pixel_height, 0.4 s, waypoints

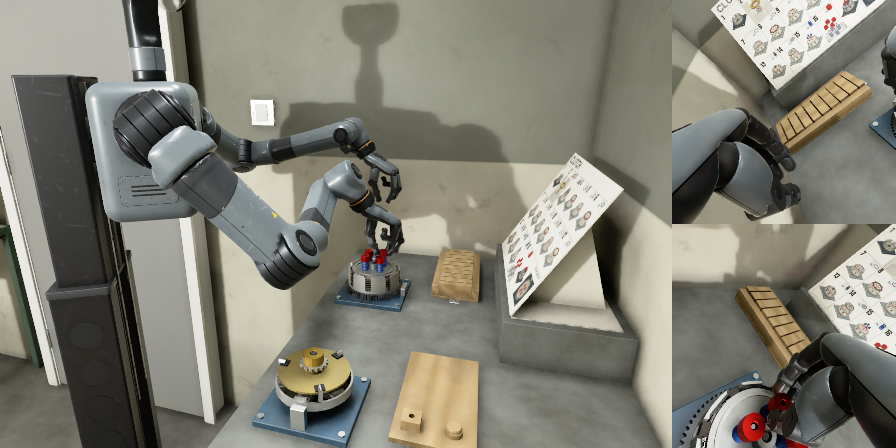R 115 405 1073, -1 100 1, 99 1 17, 15, tips 16 31 123, 25 62 125, 6 62 125, -14 43 56. L 139 320 1285, 0 100 1, -96 0 30, 13, tips 17 -32 124, 25 -62 124, 6 -61 124, -13 -40 66. Base. Camera 524, 0 30 95, 100 1 0

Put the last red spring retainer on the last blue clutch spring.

R382246125499466499506t500498500i500503500m500503500r500499501 L383197204500500500501t500500500i500500500m500500500r500500500 B500500500
